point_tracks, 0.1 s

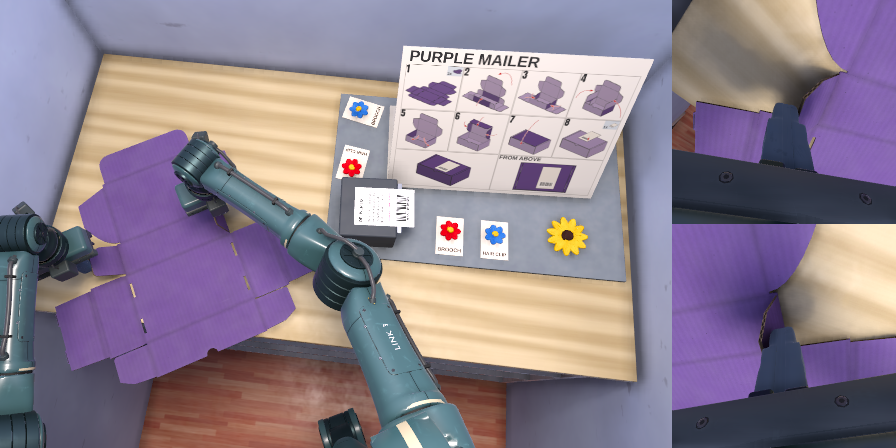R -228 -31 1029, -3 31 95, 91 -39 16, 0. L -478 80 995, 2 31 95, 90 -41 11, 0. Base. Camera 1026, -1 -31 -95
0: (207.1, 183.7, 0.915)
1: (214.4, 209.1, 1.028)
2: (223.9, 205.1, 1.031)
10: (49.7, 248.8, 0.881)
11: (88.7, 263.1, 0.996)
12: (78.6, 267.5, 0.994)
base: (0.000, 0.000, 0.000)

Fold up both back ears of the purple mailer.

0: (199.0, 186.1, 0.911)
1: (203.7, 212.7, 1.022)
2: (213.6, 208.9, 1.026)
10: (57.2, 245.2, 0.880)
11: (98.7, 258.2, 0.996)
12: (88.9, 262.7, 0.994)
